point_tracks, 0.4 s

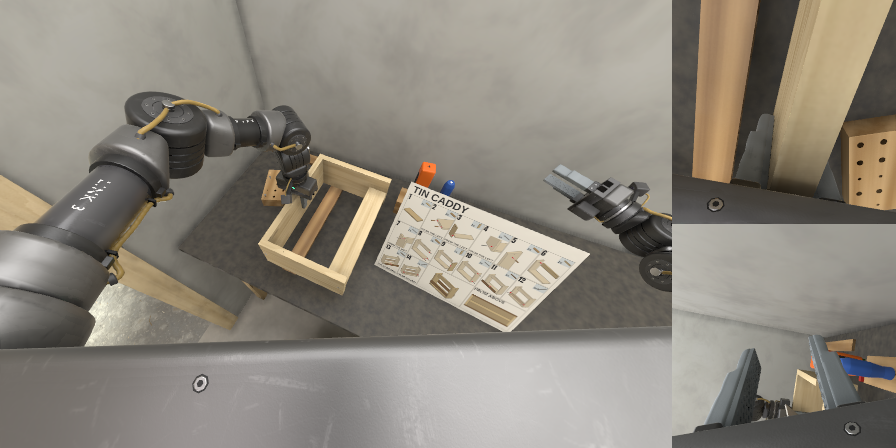R 532 -117 596, -60 -68 43, 34 27 90, 41. L -115 -69 795, -2 50 87, -91 -37 19, 18. Base. Camera 765, 0 -53 -85
0: (607.6, 206.8, 0.545)
1: (560.8, 168.7, 0.568)
2: (549.1, 179.9, 0.623)
10: (295.0, 177.2, 0.691)
11: (294.3, 199.6, 0.799)
12: (304.6, 203.7, 0.792)
base: (0.000, 0.000, 0.000)

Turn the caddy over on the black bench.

0: (608.0, 207.1, 0.544)
1: (561.2, 168.9, 0.567)
2: (549.4, 180.0, 0.622)
10: (297.6, 184.8, 0.719)
11: (297.3, 206.5, 0.824)
12: (302.6, 208.8, 0.821)
